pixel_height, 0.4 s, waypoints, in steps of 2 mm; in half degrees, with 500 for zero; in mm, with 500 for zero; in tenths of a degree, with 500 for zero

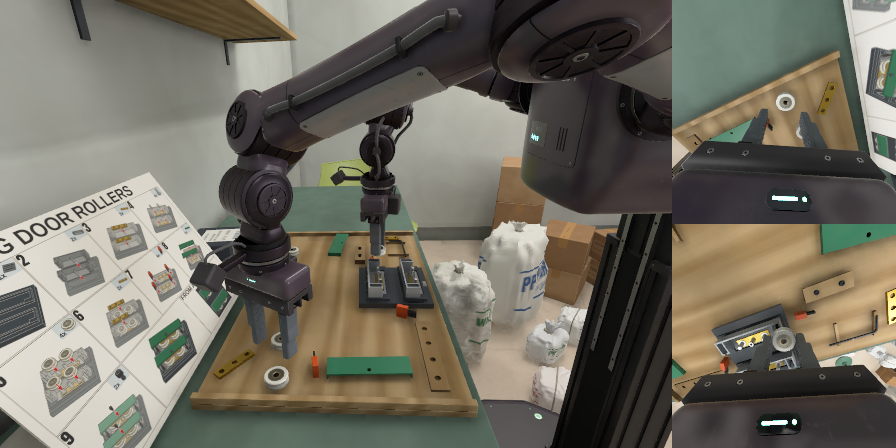R 79 317 680, 1 100 0, 31 -1 95, 34. L -97 318 384, 0 100 0, -83 0 55, 45. Base. Camera 1221, -1 36 93, 100 4 0

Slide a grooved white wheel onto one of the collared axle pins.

R378255448499500500490 L274339452 B500500500
